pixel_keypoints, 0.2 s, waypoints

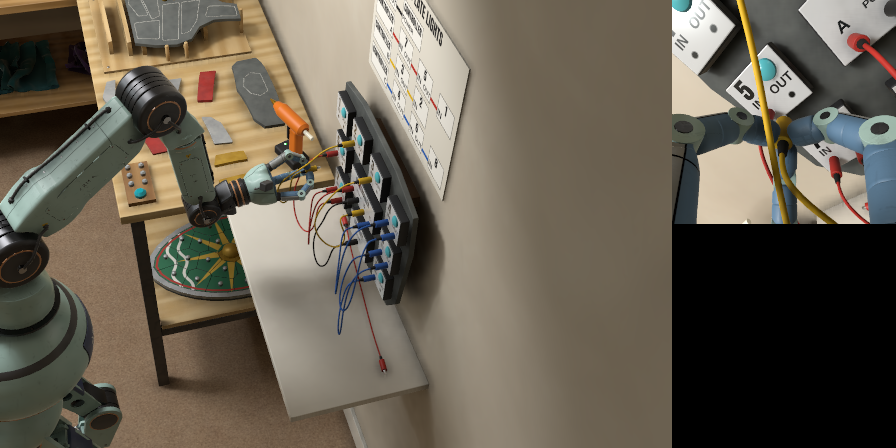R -55 -119 1959, 93 -31 17, 16 80 58, 7, tips 0 -12 132, 10 6 133, -9 6 133. Base. Camera 2425, 5 -67 -74

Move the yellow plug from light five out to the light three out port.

R401446487452417495453429493t500517487i478486478m521487479 B500500500
